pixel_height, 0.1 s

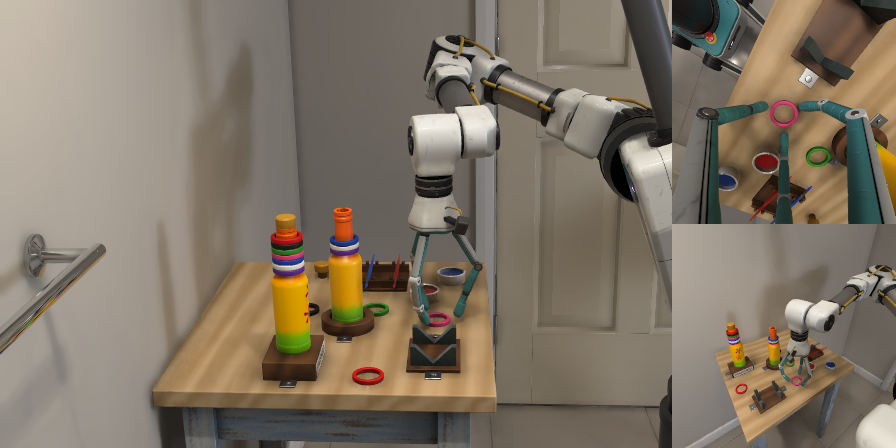R 138 615 1448, 0 100 0, -100 0 8, 55, tips 0 -34 200, 29 17 199, -29 17 200. Camera 636, -1 30 95, 100 5 0

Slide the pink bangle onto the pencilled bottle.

R435315010500500500501t500500500i501500500m499500500
